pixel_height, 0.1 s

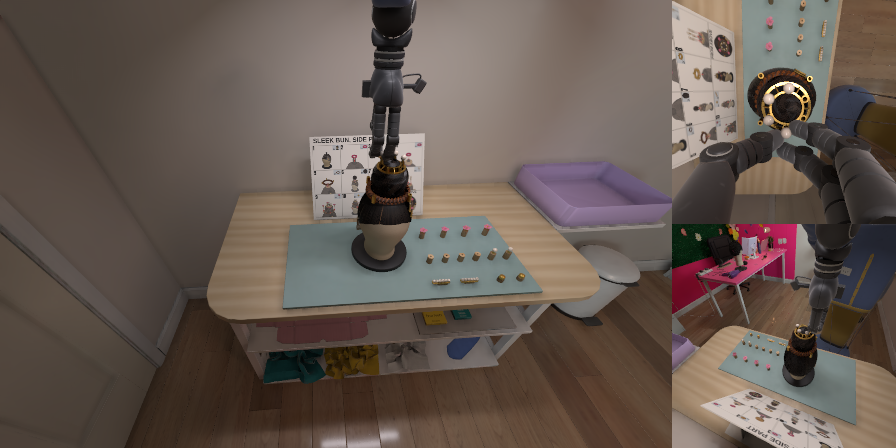R 104 293 600, 0 100 -6, 7 -6 -100, 0, tips 0 -12 176, 15 15 178, -15 2 175. Base. Camera 658, 0 66 75, 100 0 0

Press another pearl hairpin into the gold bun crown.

R378151363t500509496i500483493m500498498 B500500500
